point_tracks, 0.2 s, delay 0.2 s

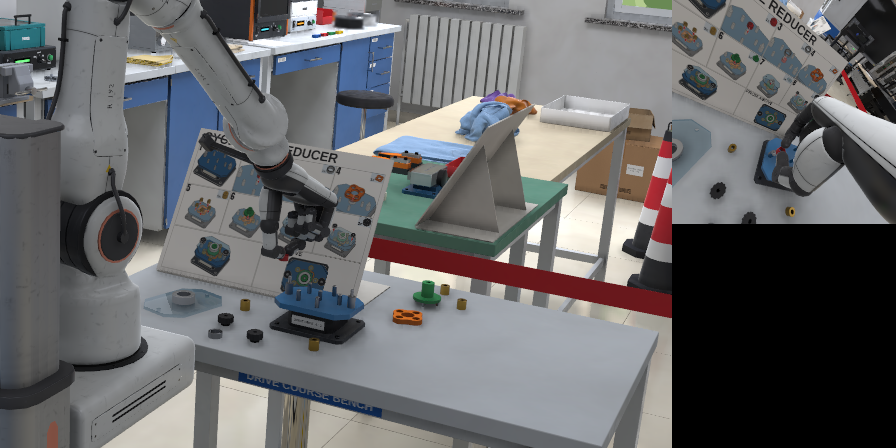R -87 59 1958, -8 96 27, 59 -17 79, 1, tips 24 49 155, 26 79 158, 9 64 90, -14 61 80, -31 59 73. Base. Camera 1565, 7 -96 -27
0: (290.0, 190.5, 1.926)
1: (281.5, 258.2, 1.949)
2: (289.1, 255.8, 1.966)
3: (0.024, 0.049, 0.155)
4: (0.026, 0.079, 0.158)
5: (0.009, 0.064, 0.090)
6: (-0.014, 0.061, 0.080)
7: (-0.031, 0.059, 0.073)
base: (0.000, 0.000, 0.000)

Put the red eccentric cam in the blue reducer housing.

0: (296.1, 192.6, 1.923)
1: (288.3, 260.3, 1.948)
2: (294.2, 257.7, 1.965)
3: (0.026, 0.058, 0.151)
4: (0.027, 0.071, 0.153)
5: (0.009, 0.064, 0.091)
6: (-0.015, 0.061, 0.080)
7: (-0.030, 0.059, 0.073)
